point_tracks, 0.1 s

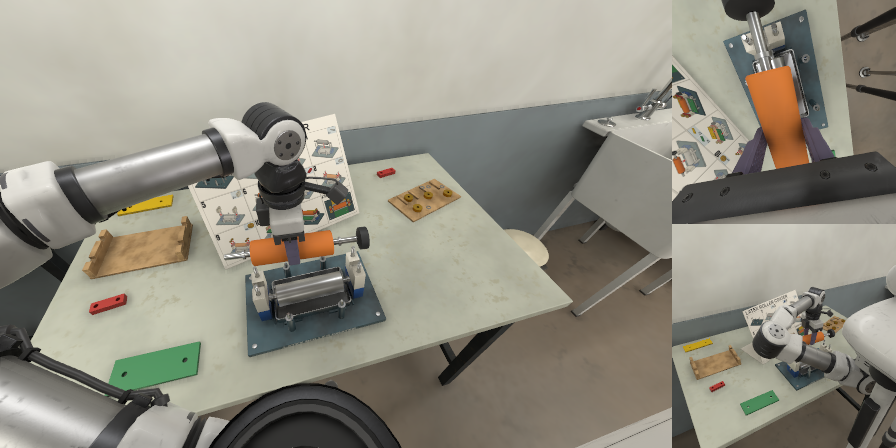R -81 43 502, -1 70 71, 19 70 -69, 47. Base. Head -15 45. Camera 580, 0 -71 -71
0: (283.3, 196.3, 0.417)
1: (290.3, 232.9, 0.525)
2: (293.1, 260.0, 0.479)
base: (0.000, 0.000, 0.000)
head: (-0.268, 0.788)

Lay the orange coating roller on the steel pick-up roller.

0: (298.6, 209.3, 0.440)
1: (302.3, 244.6, 0.544)
2: (307.3, 265.9, 0.506)
